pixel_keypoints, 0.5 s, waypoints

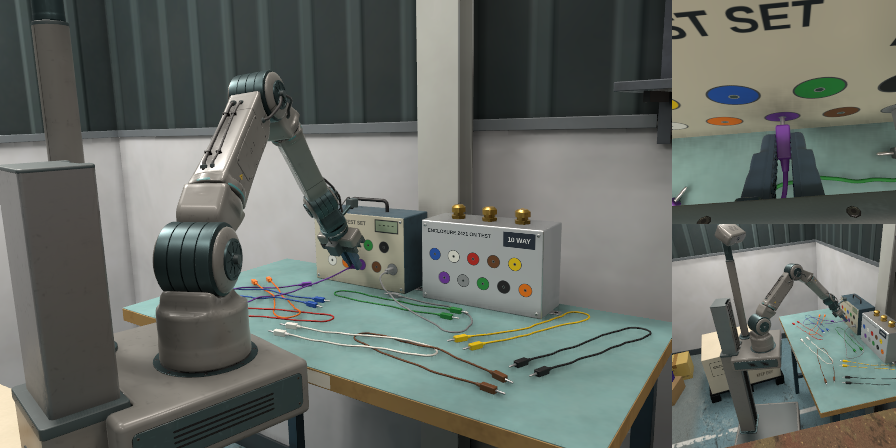R 49 106 1534, 38 71 59, 78 9 -62, 11. Base. Camera 450, -4 -98 -18

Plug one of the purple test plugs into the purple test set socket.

R505508510519554508525556512 B500500501
